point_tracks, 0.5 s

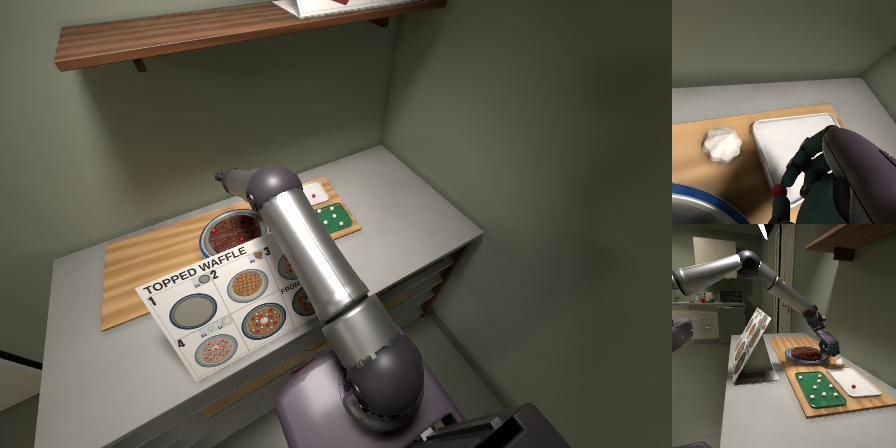R -257 -72 1029, 0 65 76, 43 -69 58, 3, tips 18 33 106, 18 58 108, 7 44 66, -10 42 59, -22 41 53. Base. Camera 808, 0 -65 -76
0: (259.9, 179.1, 0.938)
1: (264.8, 205.7, 1.022)
2: (268.3, 201.8, 1.036)
3: (0.018, 0.033, 0.106)
4: (0.018, 0.058, 0.108)
5: (0.007, 0.044, 0.066)
6: (-0.010, 0.042, 0.059)
7: (-0.022, 0.041, 0.053)
base: (0.000, 0.000, 0.000)

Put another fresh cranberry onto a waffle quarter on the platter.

0: (222.1, 194.9, 0.894)
1: (230.9, 221.2, 0.979)
2: (234.0, 217.2, 0.992)
3: (0.018, 0.035, 0.105)
4: (0.019, 0.056, 0.106)
6: (-0.010, 0.041, 0.059)
7: (-0.021, 0.041, 0.053)
